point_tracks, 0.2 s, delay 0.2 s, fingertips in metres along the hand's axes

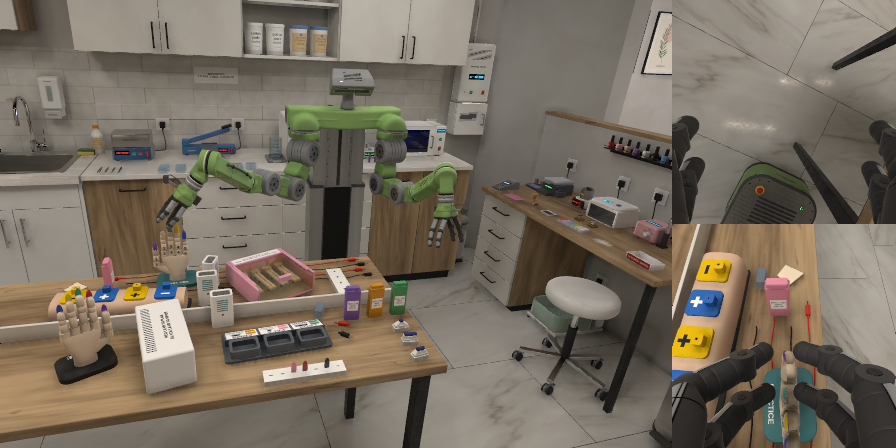R -580 -12 1528, -64 76 11, -29 -37 88, 15, tips 19 -15 146, 18 15 147, -18 15 147, -18 -15 147. L 422 67 1731, 4 99 13, -76 11 -64, 126, tips 18 74 147, 18 -74 147, -18 -74 147, -18 74 147. Base. Camera 836, 5 -92 -38
0: (184.9, 192.2, 1.516)
1: (163.5, 221.4, 1.513)
2: (163.9, 217.7, 1.544)
3 thumb: (0.019, -0.015, 0.146)
4 index: (0.018, 0.015, 0.147)
5 middle: (-0.018, 0.015, 0.147)
6 ring: (-0.018, -0.015, 0.147)
10: (444.9, 209.2, 1.715)
11: (433.3, 243.0, 1.684)
12: (456.1, 237.8, 1.778)
13 thumb: (0.018, 0.074, 0.147)
14 index: (0.018, -0.074, 0.147)
15 middle: (-0.018, -0.074, 0.147)
16 ring: (-0.018, 0.074, 0.147)
base: (0.000, 0.000, 0.000)

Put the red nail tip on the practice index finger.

0: (188.2, 183.5, 1.509)
1: (167.7, 214.1, 1.496)
2: (166.2, 210.7, 1.525)
3 thumb: (0.019, -0.016, 0.147)
4 index: (0.018, 0.016, 0.147)
6 ring: (-0.018, -0.016, 0.147)
10: (444.9, 209.2, 1.715)
11: (433.3, 243.1, 1.684)
12: (456.2, 237.8, 1.778)
